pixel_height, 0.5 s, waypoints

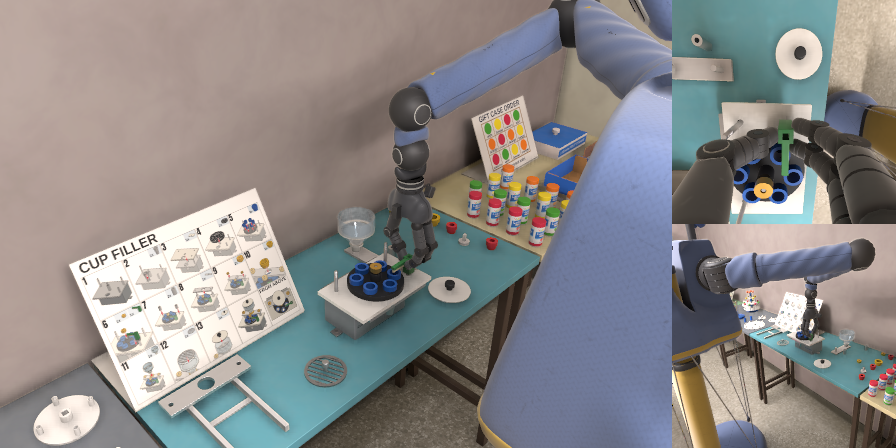R 158 801 1176, 2 100 0, 67 -2 -74, 12, tips 0 -17 176, 15 19 178, -15 17 178. Base. Camera 961, -1 52 86, 100 1 0

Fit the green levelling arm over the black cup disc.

R407258150500500500488t500510496i500490496m500492497
